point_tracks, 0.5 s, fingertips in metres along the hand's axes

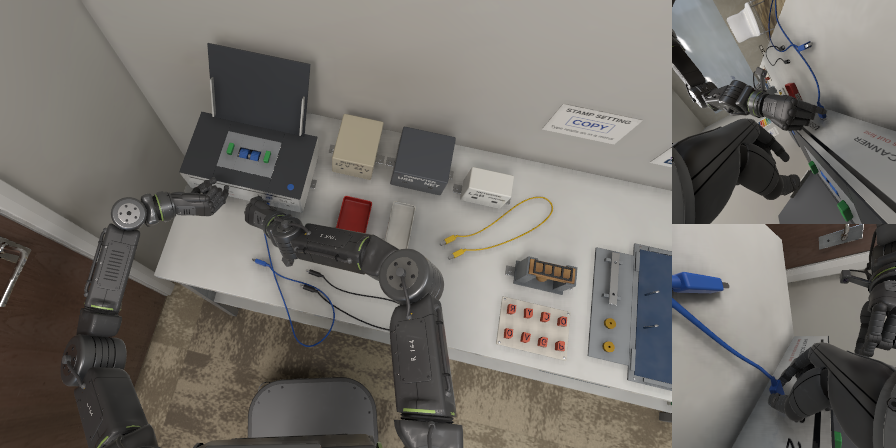R -176 -38 1185, 9 -36 93, -99 -17 3, 4, tips 15 28 104, 15 51 105, 5 38 53, -8 36 47, -18 35 43. L -266 -87 1089, 45 -69 56, -87 -49 9, 10, tips 12 -23 105, 13 -56 105, 6 -37 62, -8 -33 56, -18 -33 50. Base. Camera 1159, 1 -31 -95
0: (251.6, 225.7, 1.074)
1: (268.3, 208.6, 1.185)
2: (258.9, 207.0, 1.186)
3 thumb: (0.015, 0.028, 0.104)
4 index: (0.015, 0.051, 0.105)
5 middle: (0.005, 0.038, 0.053)
6 ring: (-0.008, 0.036, 0.047)
7 little: (-0.018, 0.035, 0.043)
10: (184.7, 221.4, 1.022)
11: (212.2, 181.5, 1.091)
12: (223.5, 188.0, 1.088)
13 thumb: (0.012, -0.023, 0.105)
14 index: (0.013, -0.056, 0.105)
15 middle: (0.006, -0.037, 0.062)
16 ring: (-0.008, -0.033, 0.056)
17 little: (-0.018, -0.033, 0.050)
base: (0.000, 0.000, 0.000)

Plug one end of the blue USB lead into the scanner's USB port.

0: (253.5, 223.2, 1.077)
1: (269.5, 206.1, 1.188)
2: (261.6, 204.7, 1.188)
3 thumb: (0.014, 0.051, 0.094)
4 index: (0.018, 0.027, 0.094)
5 middle: (0.005, 0.038, 0.052)
7 little: (-0.018, 0.034, 0.044)
10: (184.9, 220.9, 1.023)
11: (212.3, 181.2, 1.092)
12: (223.7, 187.7, 1.089)
13 thumb: (0.013, -0.023, 0.105)
17 little: (-0.017, -0.033, 0.049)
